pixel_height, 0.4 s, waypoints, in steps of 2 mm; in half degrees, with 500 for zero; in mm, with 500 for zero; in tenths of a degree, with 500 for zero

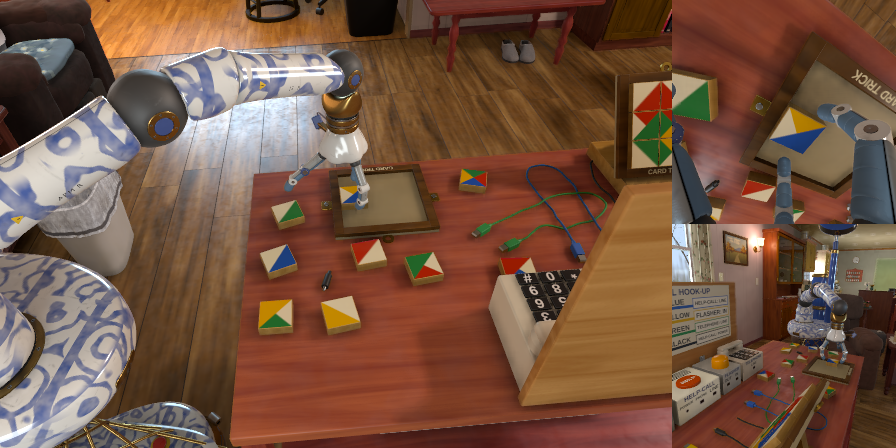R -7 604 729, -1 100 0, 100 1 7, 126, tips 0 -112 126, 44 25 147, -44 26 147. Base. Camera 1426, -3 69 72, 100 4 0

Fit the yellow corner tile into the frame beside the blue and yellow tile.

R341193427500497500499t500501500i500500500m500500500 B500500500
